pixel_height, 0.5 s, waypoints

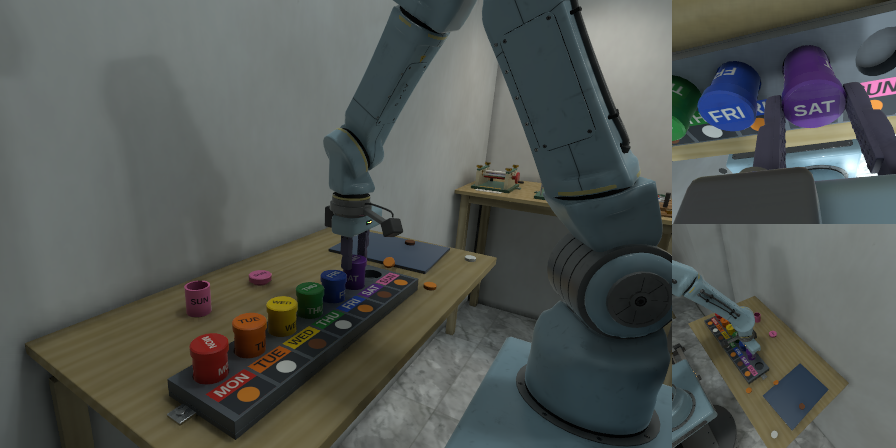R 29 267 679, 0 100 1, 57 0 82, 41. Base. Camera 343, 1 28 96, 100 -3 0

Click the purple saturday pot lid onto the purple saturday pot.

R347265069500500500491 B500500500
